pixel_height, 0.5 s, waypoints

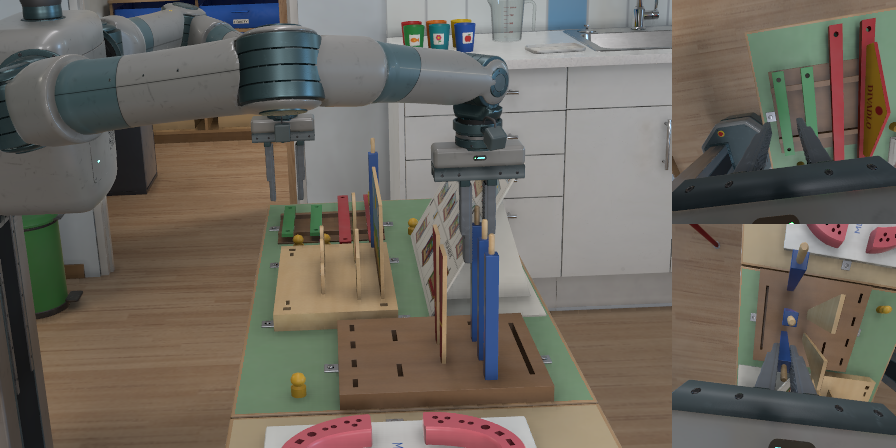R 188 519 1424, 0 100 1, -100 0 -1, 17. L -128 606 2067, 0 100 0, 100 0 1, 46. Base. Camera 660, -1 31 95, 100 4 0

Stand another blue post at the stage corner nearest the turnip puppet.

R464167265500500500483 L286193055 B500500500
